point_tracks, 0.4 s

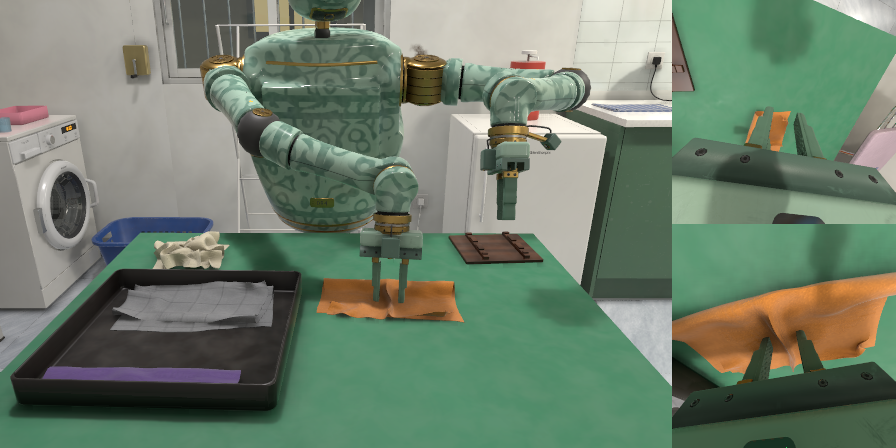R 98 131 958, -3 99 12, 99 5 -13, 34. L 304 -19 926, -2 100 1, -7 1 -100, 30. Base. Camera 479, -1 -93 -36
0: (390.7, 229.8, 0.943)
1: (373.2, 293.0, 0.961)
2: (402.7, 294.9, 0.955)
10: (506.8, 145.4, 0.925)
11: (508.7, 212.4, 0.901)
12: (501.5, 212.6, 0.951)
base: (0.000, 0.000, 0.000)

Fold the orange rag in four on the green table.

0: (390.9, 231.0, 0.944)
1: (370.2, 293.8, 0.963)
2: (405.4, 296.2, 0.955)
10: (507.0, 145.6, 0.924)
11: (508.9, 212.6, 0.901)
12: (501.7, 212.9, 0.951)
